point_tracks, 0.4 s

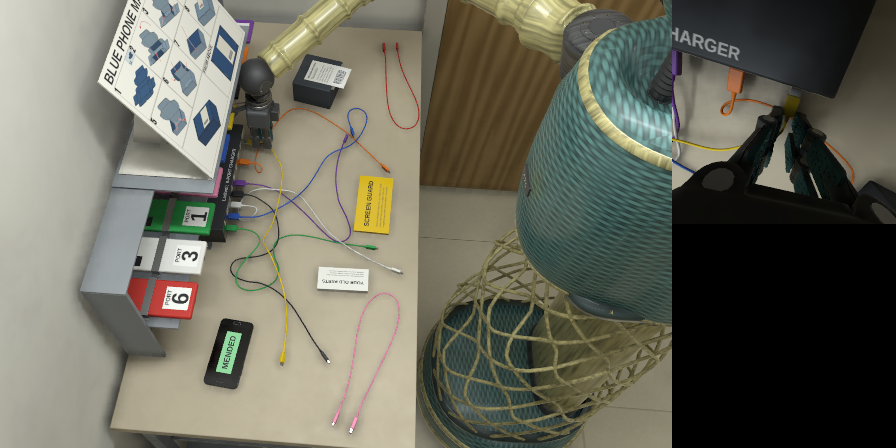R -195 -225 1732, -3 52 85, 8 -85 52, 15. Base. Camera 1396, 0 -52 -85
0: (258.4, 107.7, 1.629)
1: (260.6, 143.3, 1.723)
2: (262.4, 133.0, 1.741)
base: (0.000, 0.000, 0.000)

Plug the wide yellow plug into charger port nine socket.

0: (254.6, 107.2, 1.629)
1: (257.0, 141.8, 1.724)
2: (258.4, 133.6, 1.739)
